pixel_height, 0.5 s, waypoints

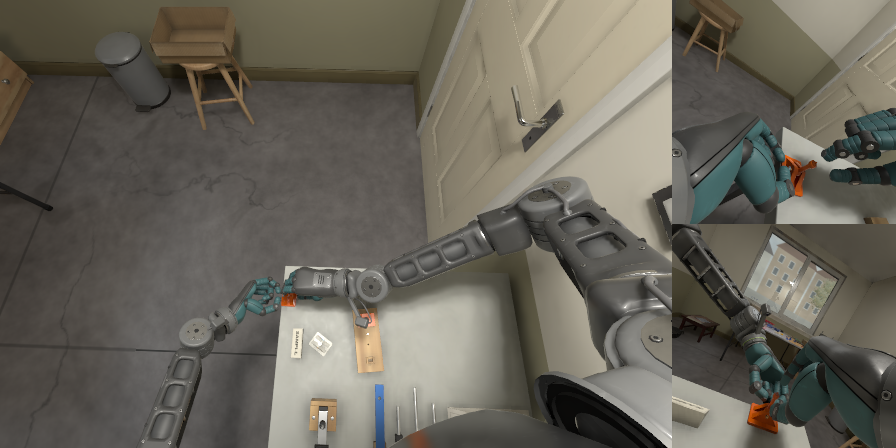R -105 777 115, -51 86 -5, -85 -50 17, 17, tips 15 24 124, 16 69 126, 6 43 74, -10 40 66. L -143 834 119, 93 38 3, 15 -30 -94, 1, tips 17 -35 106, 18 -59 108, 6 -43 75, -10 -40 66. Base. Camera 844, 0 93 36, 100 0 0

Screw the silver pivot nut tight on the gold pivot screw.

R289293068513468486501t500500500i500500500m500500500r500500500 L281295010500500500499t500499500i500500500m500500500r500500500 B500500500
